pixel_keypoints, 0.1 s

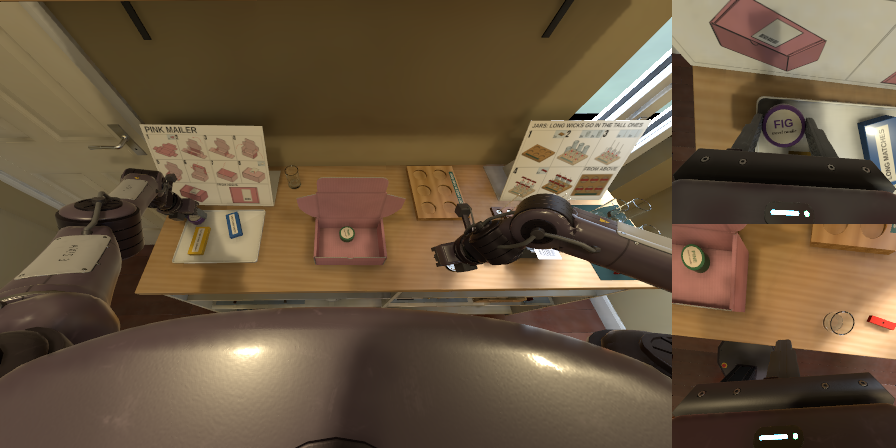R 284 90 611, -5 27 96, 98 -18 10, 0. L -541 -33 861, 0 26 96, 100 0 0, 57. Base. Head 0 60. Camera 761, 0 -49 -87

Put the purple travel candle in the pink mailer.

R629537500 L339471502368487502351487502 B500500500 E501500
